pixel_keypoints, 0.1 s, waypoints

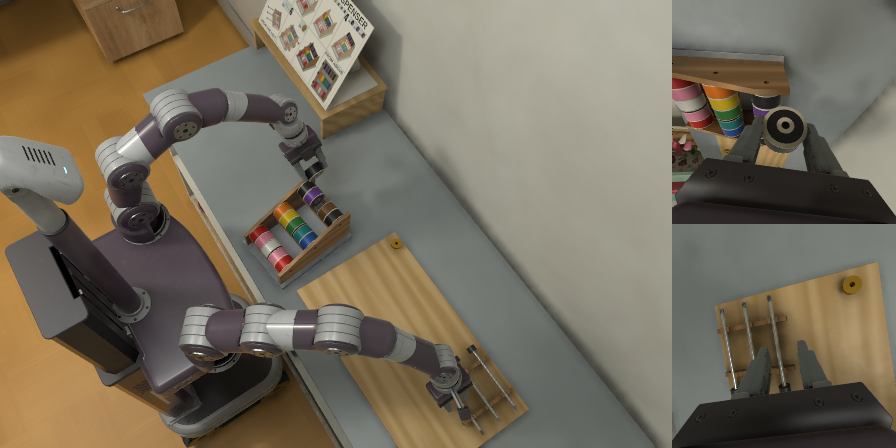R 290 429 1409, 29 59 75, -83 55 -11, 38. L -62 -148 1558, 31 57 76, 81 -58 10, 55. Base. Camera 1548, 2 -43 -90

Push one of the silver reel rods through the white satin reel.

R609732500626750500607771500 L464393506492435495473457490 B501499500
